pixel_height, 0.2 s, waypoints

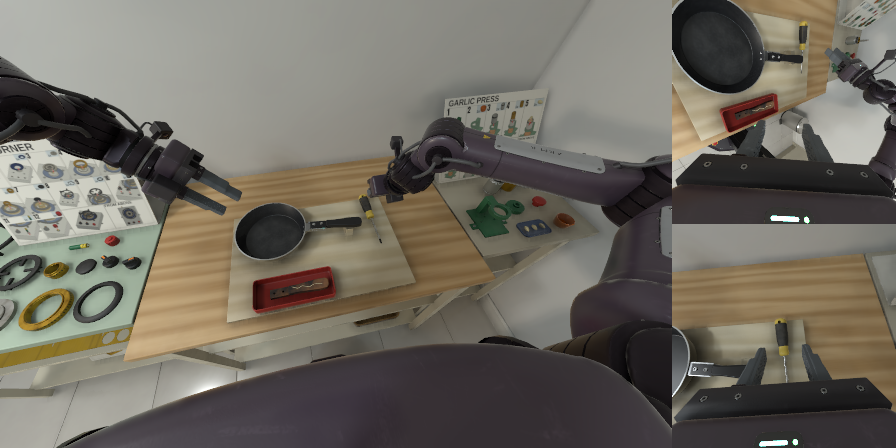R 129 466 466, -12 81 57, 98 -1 21, 51. L -216 329 299, 67 74 1, 74 -67 2, 52. Base. Camera 633, 0 80 60, 100 0 0

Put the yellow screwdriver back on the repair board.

R384182213499500500500 L225201305500500500500 B500500500
